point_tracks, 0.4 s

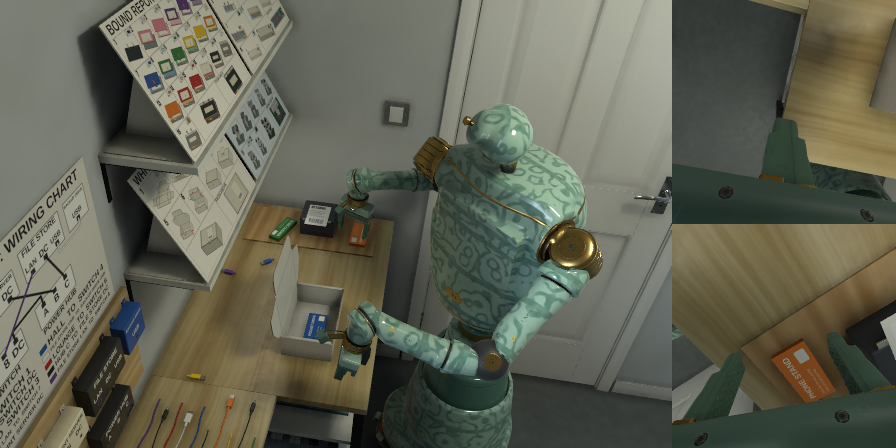R 56 20 2055, -9 75 66, -87 -38 31, 80. L 8 377 1546, -30 74 60, 16 -59 79, 0. Base. Camera 1375, 5 -79 -61
0: (356.0, 201.4, 1.976)
1: (365.0, 234.9, 2.039)
2: (338.8, 223.3, 2.070)
10: (353.4, 343.5, 1.473)
11: (338.9, 370.1, 1.554)
12: (337.7, 376.4, 1.538)
base: (0.000, 0.000, 0.000)

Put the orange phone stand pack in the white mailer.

0: (361.7, 186.3, 2.048)
1: (373.7, 214.4, 2.128)
2: (345.2, 209.9, 2.138)
10: (353.3, 343.5, 1.473)
11: (338.9, 370.2, 1.554)
12: (337.7, 376.4, 1.538)
